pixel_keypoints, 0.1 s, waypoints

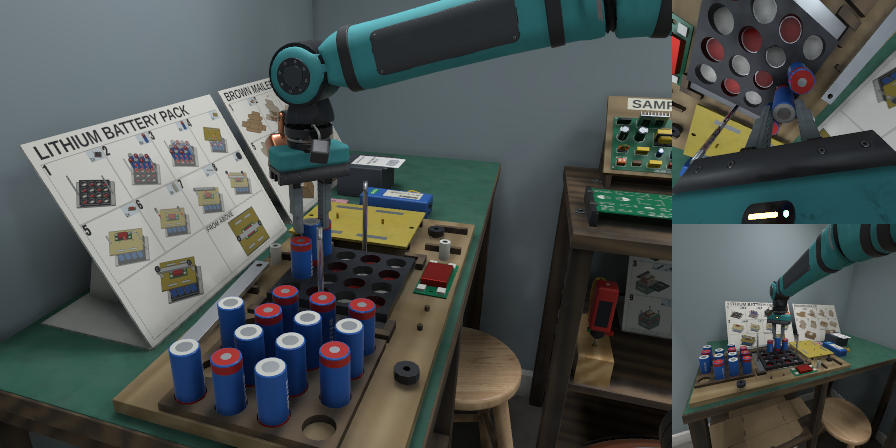R -39 -3 816, 1 93 38, -90 17 -40, 31. Camera 1217, -1 -92 -38

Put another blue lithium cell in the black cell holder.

R472396506487505504462512508
